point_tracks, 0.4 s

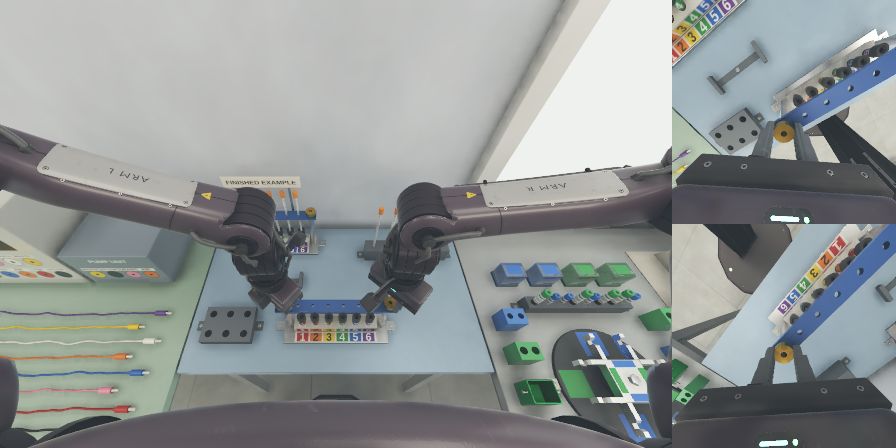R 120 170 585, 0 61 79, -73 -54 42, 25. L -121 173 588, 0 61 79, 78 49 -38, 27. Base. Head 0 52. Camera 1583, 0 -61 -79
0: (400.6, 275.9, 0.490)
1: (398.6, 307.6, 0.576)
2: (381.8, 293.9, 0.594)
10: (269.5, 277.3, 0.493)
11: (287.7, 308.4, 0.579)
12: (272.6, 295.6, 0.596)
base: (0.000, 0.000, 0.000)
head: (0.000, 0.907)

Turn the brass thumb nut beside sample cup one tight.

0: (400.8, 277.6, 0.489)
1: (391.0, 310.6, 0.573)
2: (389.7, 294.4, 0.595)
10: (269.0, 277.3, 0.491)
11: (278.9, 310.2, 0.575)
12: (280.4, 294.2, 0.597)
